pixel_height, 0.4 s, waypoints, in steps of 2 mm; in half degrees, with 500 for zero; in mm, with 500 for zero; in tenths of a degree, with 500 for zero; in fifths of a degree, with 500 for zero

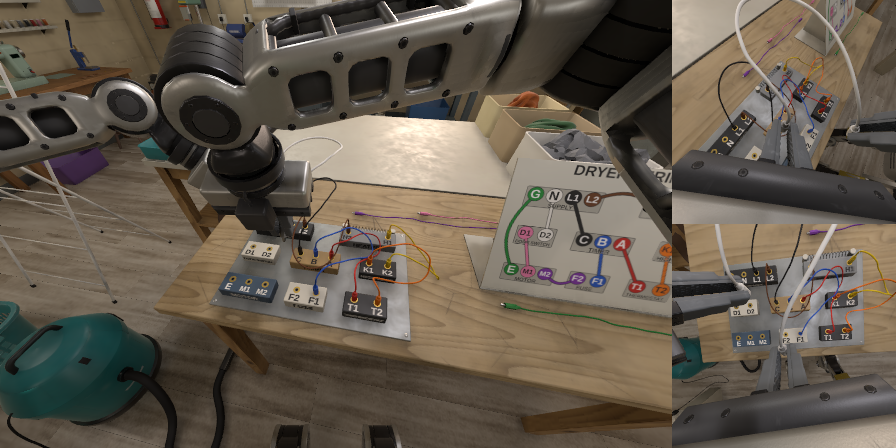R -83 246 239, 1 96 29, 100 0 -4, 10. L -124 253 335, 66 74 15, 22 0 -97, 10. Base. Head 0 45. Camera 1295, 0 71 71, 100 0 0

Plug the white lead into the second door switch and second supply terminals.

R281226525500500500490 L268192521500500500490 B496499570
